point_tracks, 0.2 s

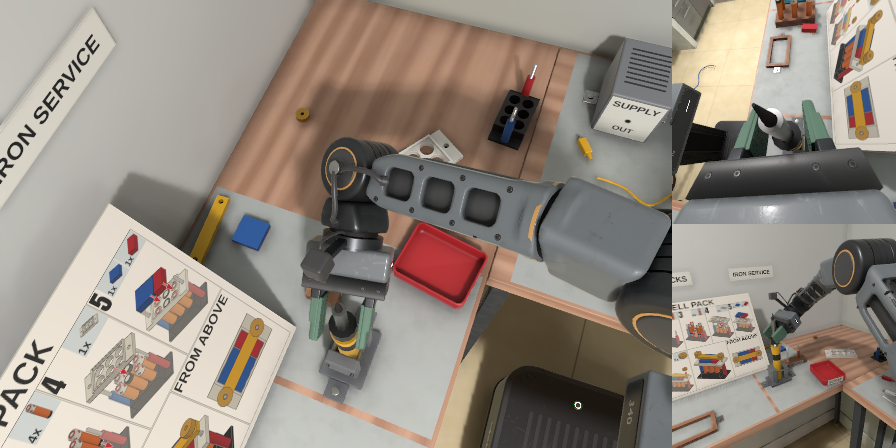R 5 125 644, -13 98 13, -98 -15 16, 43. Camera 828, -8 -41 -91
0: (353.0, 228.8, 0.628)
1: (365.7, 334.2, 0.639)
2: (312.9, 324.2, 0.649)

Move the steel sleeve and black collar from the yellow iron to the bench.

0: (363.4, 226.3, 0.607)
1: (363.6, 334.3, 0.624)
2: (311.9, 316.6, 0.638)
